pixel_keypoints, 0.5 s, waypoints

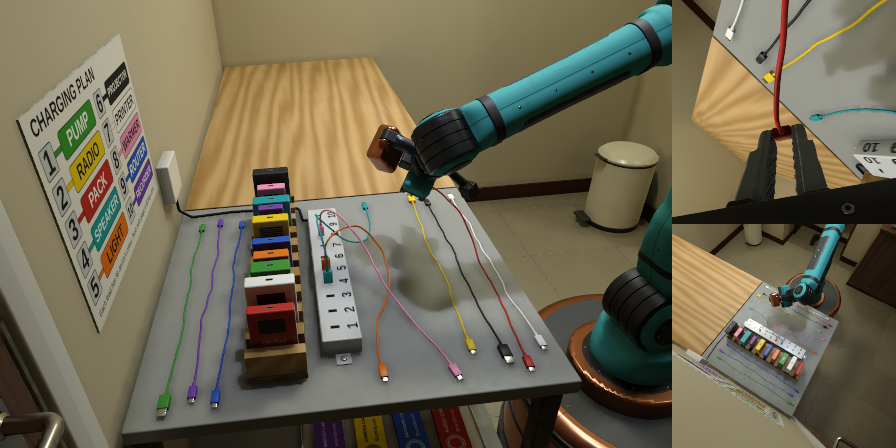R 154 -85 1018, -6 18 98, -42 89 -19, 15. Base. Camera 1399, -4 -85 -53

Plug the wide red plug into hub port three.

R561415399547444408551459409 B500500500
